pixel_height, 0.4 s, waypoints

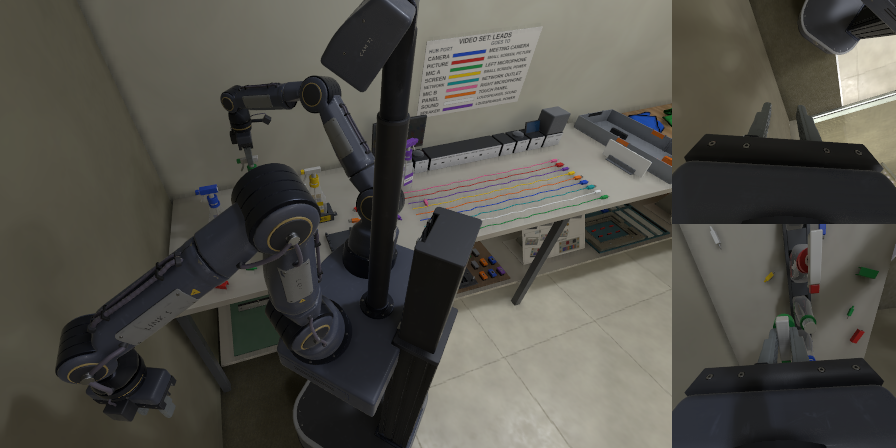R -329 673 1058, 1 100 0, 24 0 -97, 16. L -340 649 221, 0 100 0, 100 0 -9, 36. Base. Camera 970, -2 69 73, 100 3 0

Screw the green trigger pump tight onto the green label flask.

R240166282500490500492 L155407321500500500500 B500500500
